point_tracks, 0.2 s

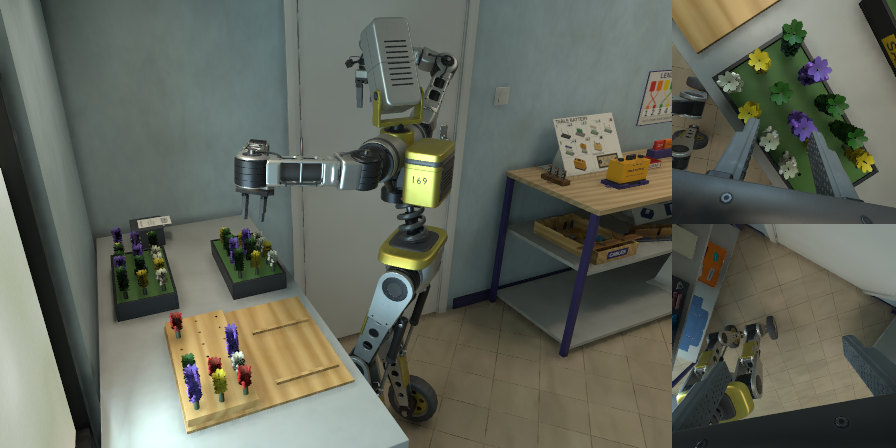R 115 -462 1902, 0 91 41, 45 -37 81, 110. L -259 -23 1577, -10 98 18, -93 -16 33, 48. Base. Camera 839, 0 -91 -41
0: (366.2, 67.6, 1.852)
1: (358.3, 103.6, 1.849)
2: (372.1, 97.8, 1.955)
10: (254.9, 177.6, 1.555)
11: (242.7, 214.1, 1.588)
12: (261.8, 217.4, 1.566)
base: (0.000, 0.000, 0.000)

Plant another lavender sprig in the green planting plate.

0: (366.2, 67.6, 1.852)
1: (358.3, 103.7, 1.849)
2: (372.1, 97.8, 1.955)
10: (253.3, 185.2, 1.510)
11: (240.9, 222.7, 1.542)
12: (260.6, 226.1, 1.520)
